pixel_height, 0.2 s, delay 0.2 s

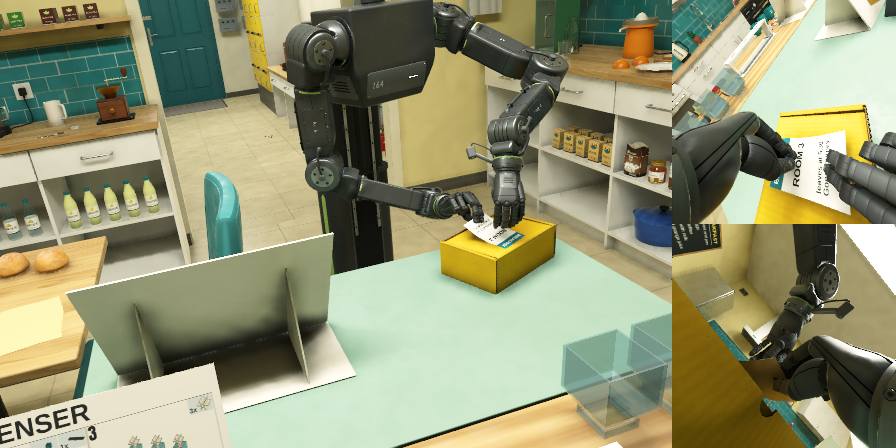R 268 525 1178, 24 37 -90, 26 -91 -31, 0, tips 12 36 104, 20 46 105, 5 45 105, -9 36 47, -18 35 43. L 306 516 1133, -4 99 15, 17 -14 97, 0, tips 12 -34 104, 19 -41 105, 3 -40 105, -11 -42 102, -23 -44 92. Base. Camera 636, -4 39 92, 99 11 0

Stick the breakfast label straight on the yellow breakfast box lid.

R476220111t501506498i499496498m500496498r500499500l500500500 L495235088t500497499i499500500m500501499r500500500l500500500 B500500500
